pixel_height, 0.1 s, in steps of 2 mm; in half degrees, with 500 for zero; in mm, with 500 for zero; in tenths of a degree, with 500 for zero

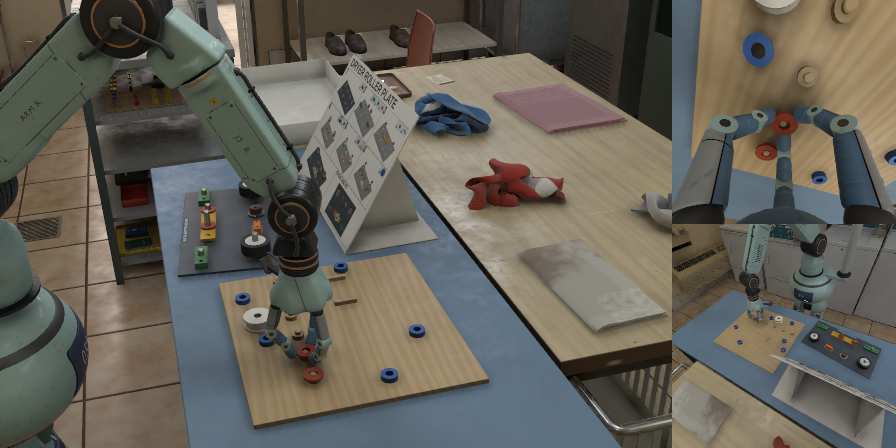R -83 798 1091, 0 100 0, 99 0 16, 26, tips 0 -20 147, 18 11 146, -19 11 146. Base. Camera 1685, -2 47 88, 100 4 0

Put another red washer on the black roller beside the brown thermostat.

R302332455500500500485t500506498i495497497m507495497 B500500500
